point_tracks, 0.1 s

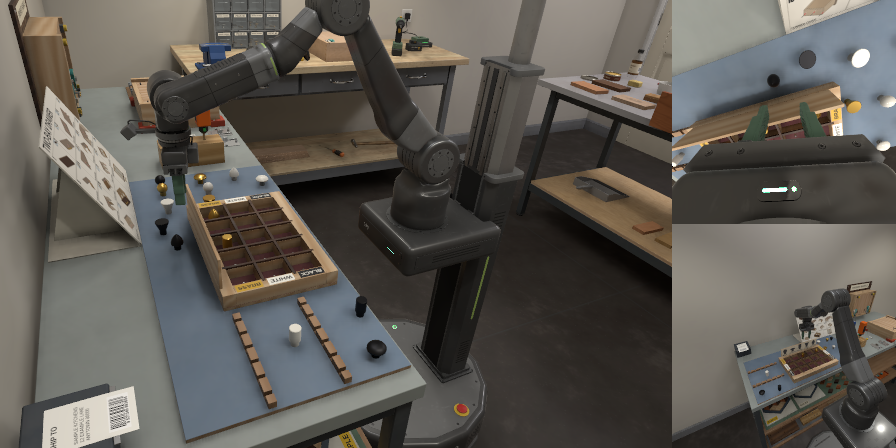R -342 -67 1071, -6 85 52, -22 -52 82, 44. Base. Camera 660, 6 -85 -52
0: (173.6, 141.4, 1.008)
1: (179.1, 199.5, 1.045)
2: (180.3, 185.9, 1.097)
base: (0.000, 0.000, 0.000)

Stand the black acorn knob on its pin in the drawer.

0: (166.7, 159.0, 1.006)
1: (171.5, 216.8, 1.041)
2: (174.4, 202.4, 1.095)
